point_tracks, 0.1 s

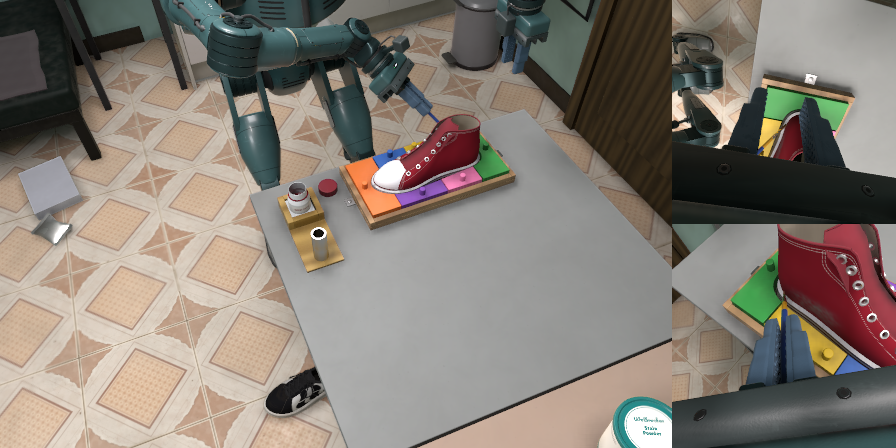R 187 -245 1230, 74 64 21, -39 66 -64, 6. L 357 -328 1180, 6 63 78, 35 72 -60, 30. Base. Camera 1647, -6 -63 -77
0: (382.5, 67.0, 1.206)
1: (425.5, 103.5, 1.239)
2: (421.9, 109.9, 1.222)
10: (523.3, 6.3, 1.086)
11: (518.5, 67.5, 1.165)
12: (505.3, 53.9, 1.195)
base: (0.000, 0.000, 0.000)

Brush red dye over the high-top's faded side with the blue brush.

0: (376.2, 68.6, 1.204)
1: (418.9, 105.9, 1.235)
2: (416.0, 111.0, 1.222)
